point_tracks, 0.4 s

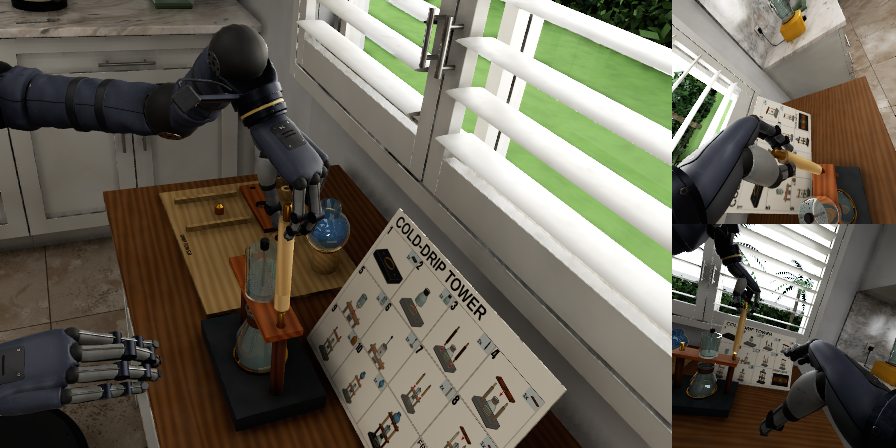R -251 160 666, 40 38 83, 88 -43 -22, 96, tips 15 -12 123, 21 106 124, 4 106 125, -13 107 122, -28 104 102. L -66 -1 806, -9 83 55, -78 -40 48, 14, tips 15 -33 125, 24 -61 125, 6 -62 126, -10 -43 56, -21 -41 54. Base. Camera 1562, 10 -83 -55
0: (11.0, 346.5, 0.566)
1: (62.4, 389.8, 0.679)
2: (146.9, 349.8, 0.653)
3: (0.015, -0.012, 0.123)
4: (0.021, 0.106, 0.124)
5: (0.004, 0.106, 0.125)
6: (-0.013, 0.107, 0.122)
7: (-0.028, 0.104, 0.102)
10: (288.8, 140.0, 0.740)
11: (275.2, 217.5, 0.814)
12: (294.5, 227.8, 0.798)
13: (0.015, -0.033, 0.125)
14: (0.024, -0.061, 0.125)
15: (0.006, -0.062, 0.126)
16: (-0.010, -0.043, 0.056)
17: (-0.021, -0.041, 0.054)
base: (0.000, 0.000, 0.000)

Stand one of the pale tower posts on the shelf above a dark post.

0: (11.0, 346.1, 0.566)
1: (62.4, 389.5, 0.679)
2: (146.9, 349.5, 0.653)
10: (288.7, 147.8, 0.747)
11: (279.1, 226.0, 0.817)
12: (290.3, 232.1, 0.808)
13: (0.016, -0.047, 0.120)
14: (0.023, -0.055, 0.123)
15: (0.006, -0.055, 0.122)
17: (-0.020, -0.040, 0.054)
